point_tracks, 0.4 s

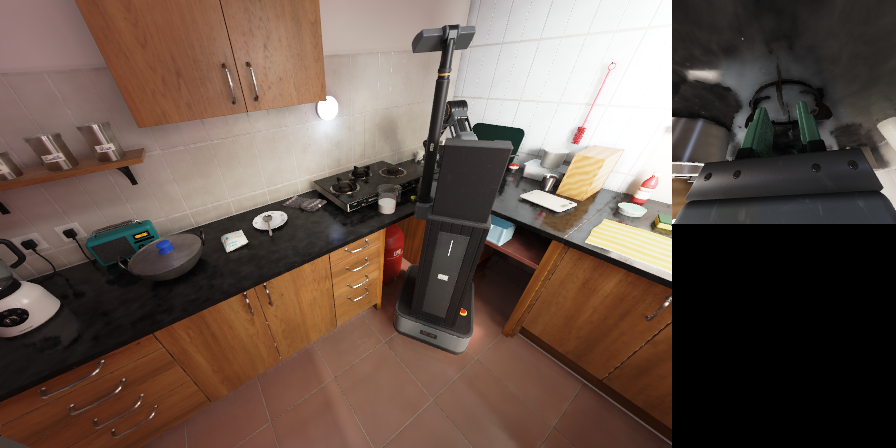R 684 -407 1701, 30 69 66, -55 -43 71, 32. Base. Camera 1583, -7 -83 -55
0: (429.7, 151.3, 1.622)
1: (433.4, 167.2, 1.683)
2: (427.3, 165.3, 1.720)
base: (0.000, 0.000, 0.000)

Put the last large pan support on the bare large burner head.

0: (430.3, 152.9, 1.630)
1: (434.0, 168.6, 1.690)
2: (427.9, 166.7, 1.727)
